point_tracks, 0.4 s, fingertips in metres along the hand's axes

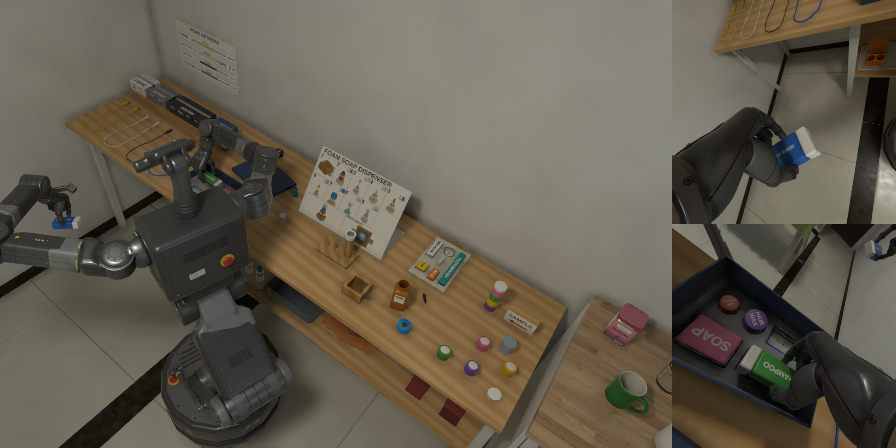R -550 -204 2100, 9 58 81, -61 67 -41, 23, tips 16 20 124, 15 72 126, 6 45 62, -10 43 56, -22 42 51. L -982 -17 1769, -4 85 53, 14 53 -84, 28, tips 15 -17 124, 15 -74 125, 6 -45 63, -10 -43 56, -22 -42 51. Base. Camera 1482, 8 -68 -72
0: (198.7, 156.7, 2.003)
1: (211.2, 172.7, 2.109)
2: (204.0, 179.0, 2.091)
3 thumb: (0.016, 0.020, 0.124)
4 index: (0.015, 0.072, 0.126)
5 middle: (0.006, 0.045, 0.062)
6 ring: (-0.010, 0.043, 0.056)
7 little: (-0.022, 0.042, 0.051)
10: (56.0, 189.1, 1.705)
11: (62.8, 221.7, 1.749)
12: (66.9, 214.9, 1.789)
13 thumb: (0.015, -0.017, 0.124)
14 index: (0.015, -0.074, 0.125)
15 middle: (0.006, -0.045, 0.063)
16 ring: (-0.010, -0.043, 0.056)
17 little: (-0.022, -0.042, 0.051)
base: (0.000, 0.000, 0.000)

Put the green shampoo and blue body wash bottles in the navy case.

0: (199.2, 160.5, 2.016)
1: (210.4, 177.2, 2.119)
2: (205.6, 181.4, 2.107)
3 thumb: (0.016, 0.029, 0.122)
4 index: (0.016, 0.063, 0.124)
5 middle: (0.006, 0.044, 0.063)
6 ring: (-0.011, 0.042, 0.057)
7 little: (-0.021, 0.042, 0.051)
10: (56.0, 189.1, 1.705)
11: (63.4, 220.6, 1.755)
12: (66.3, 215.9, 1.782)
13 thumb: (0.016, -0.035, 0.121)
14 index: (0.017, -0.057, 0.121)
16 ring: (-0.011, -0.042, 0.056)
